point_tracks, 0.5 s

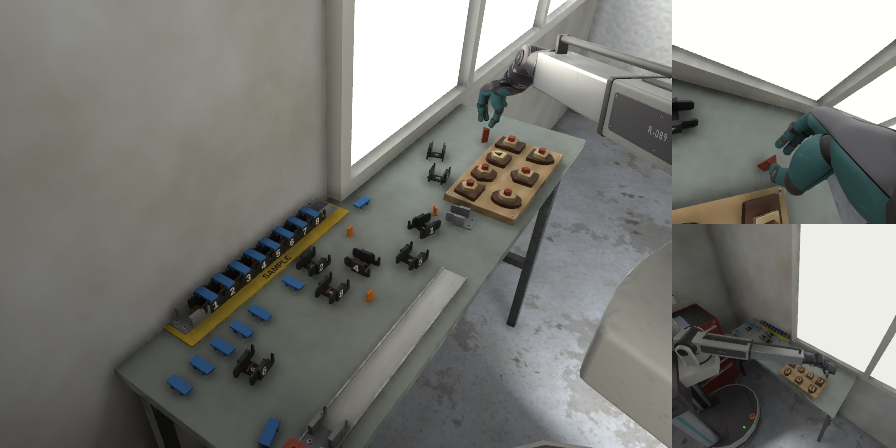R 406 -279 1478, -1 79 62, -33 -58 74, 22, tips 15 29 122, 24 66 123, 7 65 122, -8 31 78, -18 32 70. Base. Camera 761, 0 -79 -62
0: (495.1, 76.1, 1.404)
1: (491.0, 122.3, 1.462)
2: (482.6, 115.4, 1.493)
3: (0.015, 0.029, 0.122)
4: (0.024, 0.066, 0.123)
5: (0.007, 0.065, 0.122)
6: (-0.008, 0.031, 0.078)
7: (-0.018, 0.032, 0.070)
base: (0.000, 0.000, 0.000)

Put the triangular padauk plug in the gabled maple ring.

0: (492.5, 86.4, 1.422)
1: (487.3, 130.5, 1.485)
2: (481.7, 125.7, 1.507)
3: (0.015, 0.036, 0.122)
4: (0.024, 0.060, 0.122)
5: (0.007, 0.057, 0.123)
6: (-0.009, 0.031, 0.078)
